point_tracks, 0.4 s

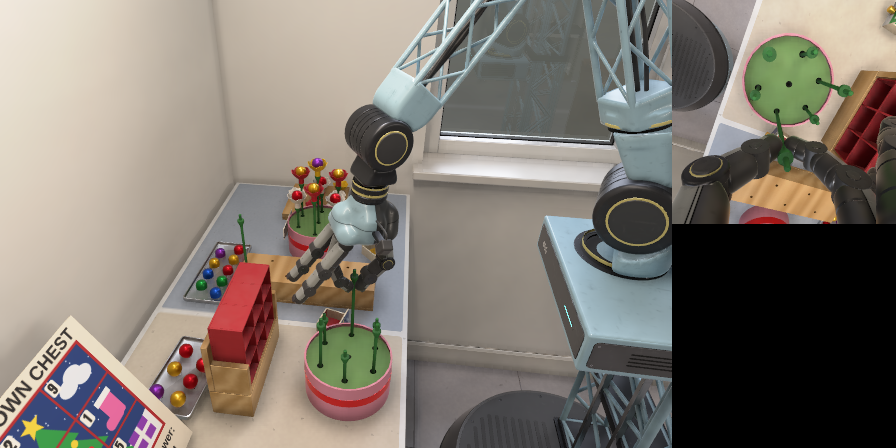R 33 103 888, -11 84 52, -96 3 -26, 0, tips 0 -14 175, 30 106 172, 0 10 177, -30 106 172. Base. Camera 786, 0 -84 -54
0: (362.6, 224.1, 0.826)
1: (358.4, 279.7, 0.891)
2: (347.8, 280.4, 0.886)
3: (0.000, -0.014, 0.175)
4: (0.030, 0.106, 0.172)
5: (0.000, 0.010, 0.177)
6: (-0.030, 0.106, 0.172)
base: (0.000, 0.000, 0.000)

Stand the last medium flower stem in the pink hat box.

0: (361.8, 243.6, 0.848)
1: (357.9, 296.5, 0.913)
2: (347.6, 297.3, 0.908)
3: (0.000, -0.001, 0.169)
4: (0.030, 0.109, 0.169)
5: (0.000, -0.012, 0.167)
6: (-0.030, 0.109, 0.169)
